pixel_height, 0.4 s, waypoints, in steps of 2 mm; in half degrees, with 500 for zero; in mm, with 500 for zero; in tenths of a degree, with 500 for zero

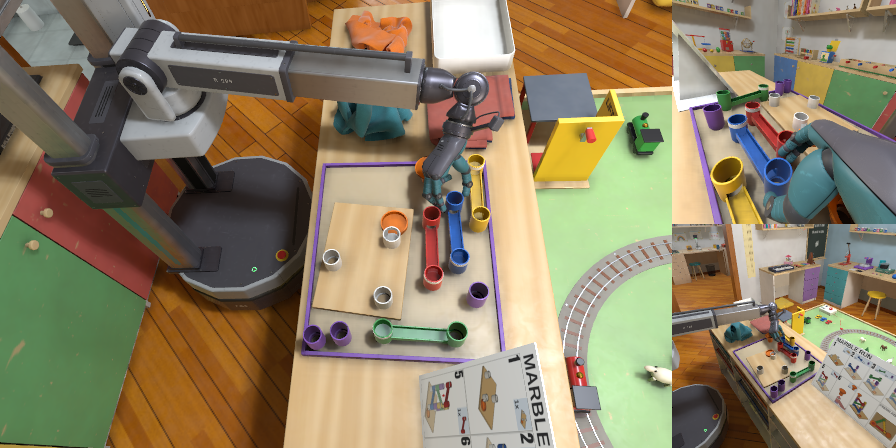R 143 840 517, 25 85 -47, -88 0 -47, 50, tips 15 15 122, 23 80 123, 6 80 123, -9 32 78, -18 32 70. Base. Camera 1662, -12 87 49, 99 14 0

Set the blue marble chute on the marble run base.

R451198409501499501494t500504500i500494500m500495500r500500500l501500500 B500501500
